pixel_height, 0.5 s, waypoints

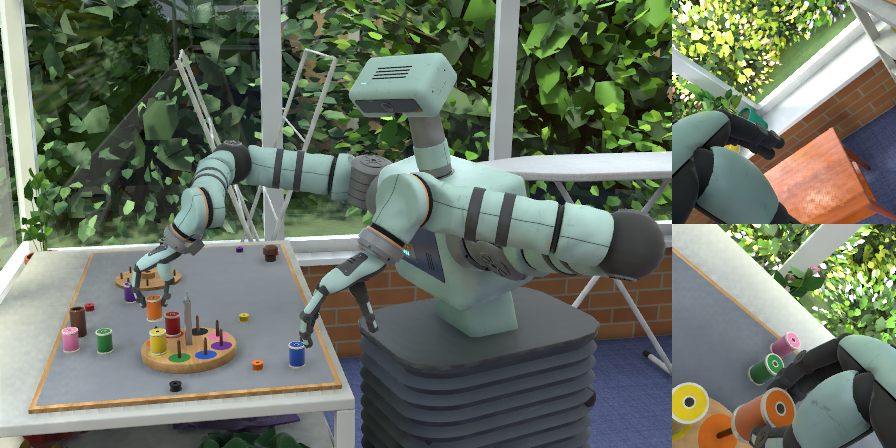R -339 520 1418, 0 100 0, -100 0 2, 22, tips 13 21 104, 20 57 105, 5 55 105. L 6 422 1029, 0 100 0, 92 0 40, 81, tips 13 10 103, 18 -89 104, 3 -90 105. Base. Camera 634, 0 25 97, 100 0 0

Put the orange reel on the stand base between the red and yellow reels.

R153304106500501500485t501513497i499493498m501494497 L339330212 B500500500
